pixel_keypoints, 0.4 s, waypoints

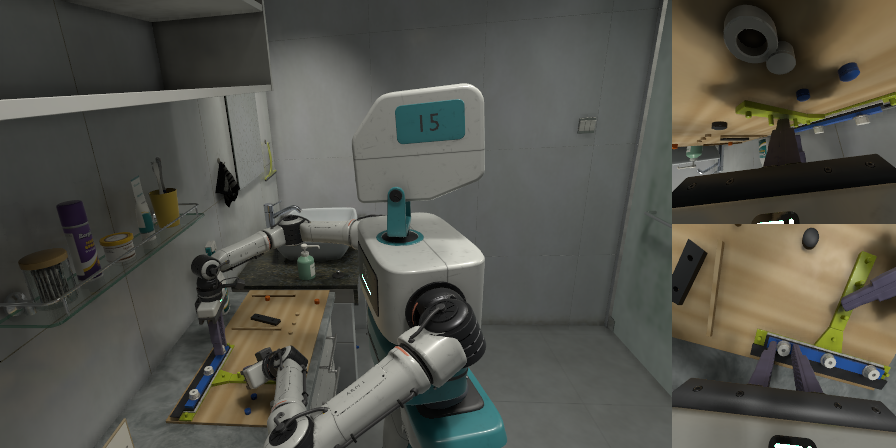R -341 362 1205, 6 94 33, 2 33 -94, 29. L -239 402 1117, -53 34 77, -73 27 -62, 0. Base. Camera 765, -7 -94 -33

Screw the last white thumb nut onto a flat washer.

R378628500382677494385686508 L430716502409725501415720501 B500500500
